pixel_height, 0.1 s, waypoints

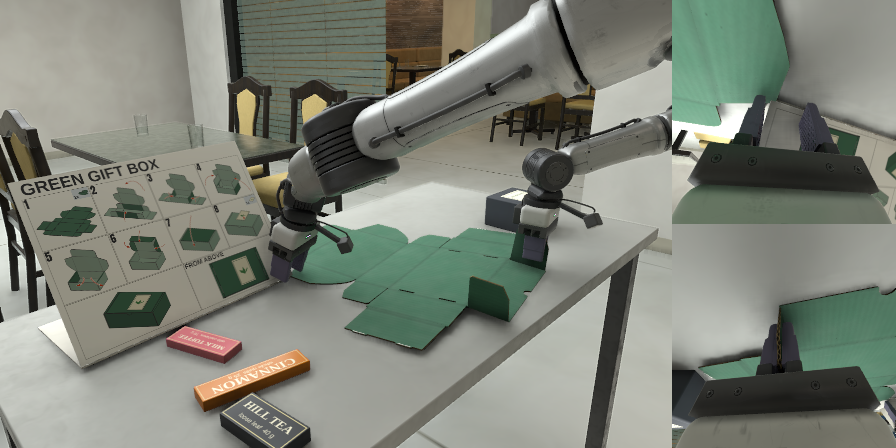R 388 422 988, -6 100 -1, -56 -4 -82, 2. L -109 425 957, -26 95 14, -46 0 -89, 44. Base. Camera 458, -1 33 94, 100 3 0

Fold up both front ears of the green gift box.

R540254028502503494501 L279270029500498502499 B500500500
